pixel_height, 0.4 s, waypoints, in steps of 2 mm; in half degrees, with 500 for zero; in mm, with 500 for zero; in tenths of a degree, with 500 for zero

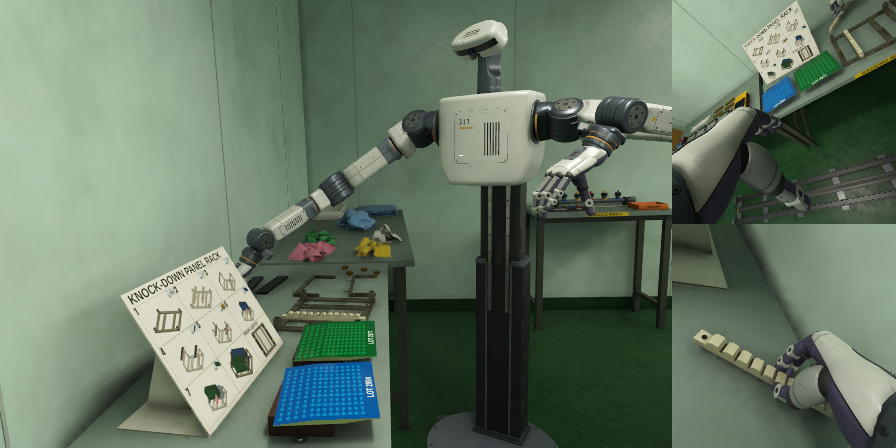R -335 484 1447, 0 100 0, -86 0 -51, 11, tips 15 34 125, 24 59 126, 6 60 125, -10 40 63, -21 39 56. L 470 162 1011, 0 100 0, 100 0 8, 96, tips 15 12 123, 21 -106 124, 4 -106 125, -13 -107 122, -28 -104 102. Base. Camera 1336, -1 16 99, 100 5 0

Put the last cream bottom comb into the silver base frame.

R258288453501472500489t502518494i498490497m500493497r500500495l500501497 L563211587 B500500500
